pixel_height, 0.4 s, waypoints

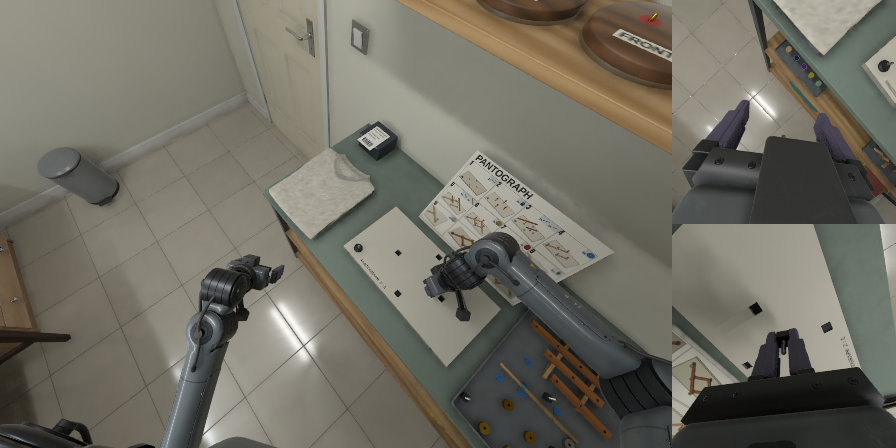R 290 767 150, 0 100 0, -95 0 -32, 17. L -207 701 201, 9 88 46, 98 2 -22, 94. Base. Camera 864, 0 90 43, 100 0 0

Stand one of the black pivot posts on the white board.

R402244081500461500493 L262265164500500500500 B500500500
